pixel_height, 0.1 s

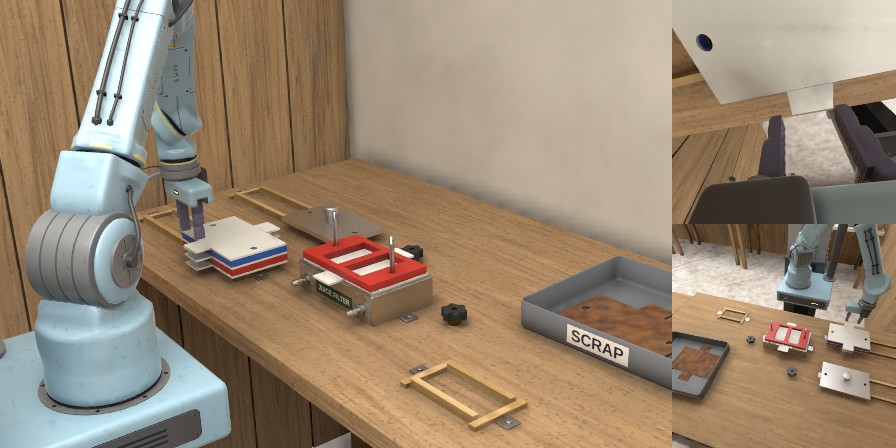R -288 551 1520, 1 100 1, 57 0 -82, 44. Base. Camera 634, -2 35 94, 100 5 0

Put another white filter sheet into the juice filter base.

R186224081
